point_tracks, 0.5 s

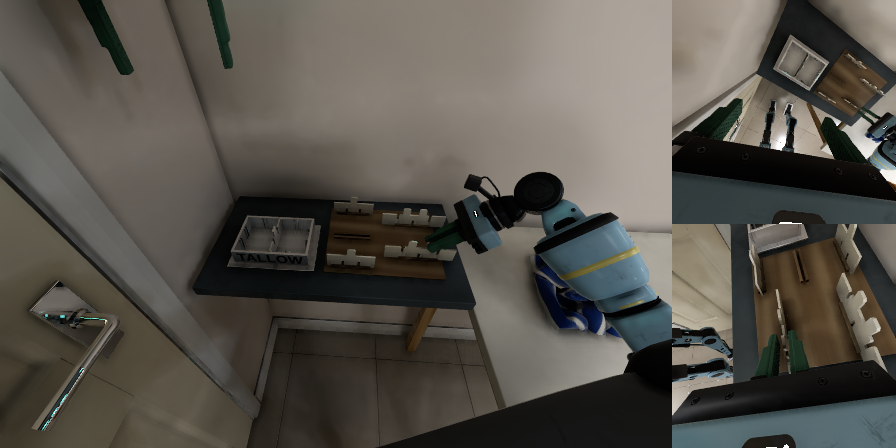R 212 42 588, -72 46 52, 7 -69 72, 14. L -199 -205 334, 0 72 70, 97 -16 16, 110. Base. Camera 498, 0 -72 -70
0: (487.2, 216.6, 0.526)
1: (433.1, 248.2, 0.576)
2: (430.2, 236.7, 0.600)
10: (121.6, -89.0, 0.250)
11: (229.2, 55.3, 0.344)
12: (117.4, 61.3, 0.323)
base: (0.000, 0.000, 0.000)

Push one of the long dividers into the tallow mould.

0: (487.8, 215.4, 0.524)
1: (432.9, 244.8, 0.579)
2: (431.2, 238.0, 0.593)
